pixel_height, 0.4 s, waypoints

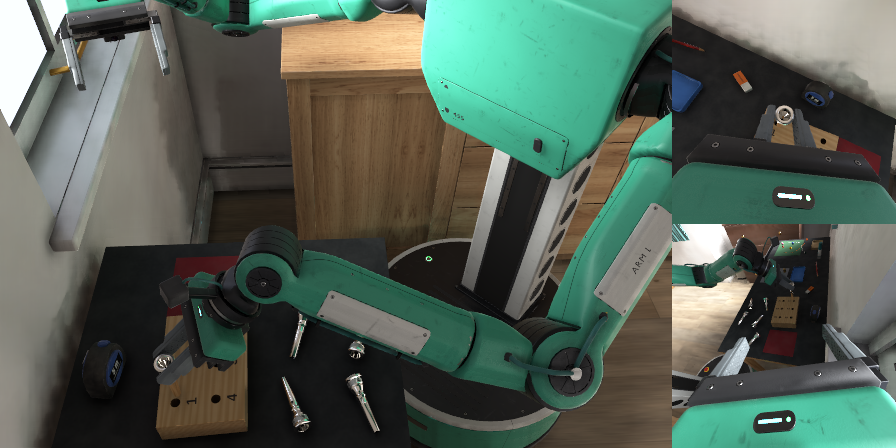R -312 516 762, 29 50 -81, -94 -2 -35, 110. L -218 702 391, -67 70 -23, -33 -1 95, 26. Camera 840, 0 74 67, 100 0 0

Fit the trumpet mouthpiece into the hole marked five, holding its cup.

R122071325500500500500 L196335139500500500474
